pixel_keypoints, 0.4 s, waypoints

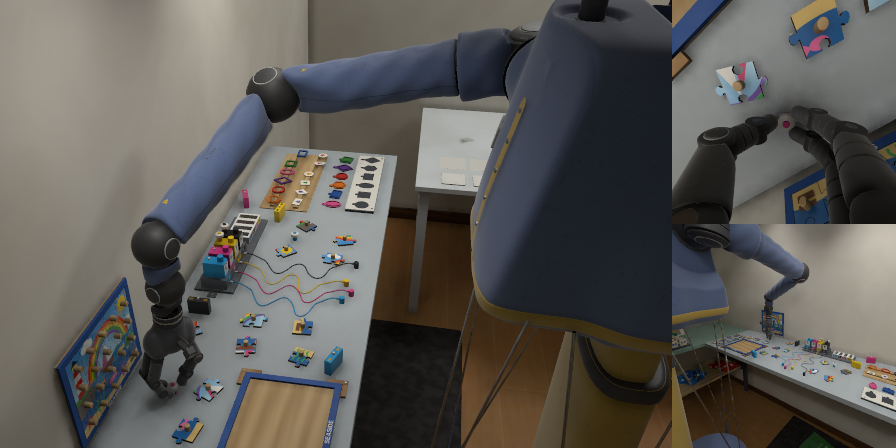R -355 345 1344, -8 85 53, -75 30 -59, 15, tips 0 -20 177, 15 18 178, -15 18 178. Base. Camera 1842, 1 -85 -53

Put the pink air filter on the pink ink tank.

R334667498342724495334731501t500511496i500495498m500493497 B500500501
